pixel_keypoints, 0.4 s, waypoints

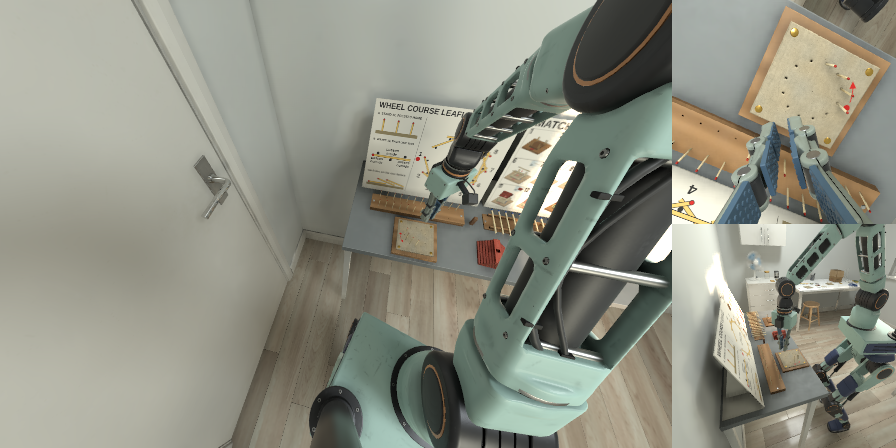R 283 -30 682, 0 55 84, -88 40 -25, 12. Camera 648, 0 -54 -84

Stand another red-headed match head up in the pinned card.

R611427550601468535590467551
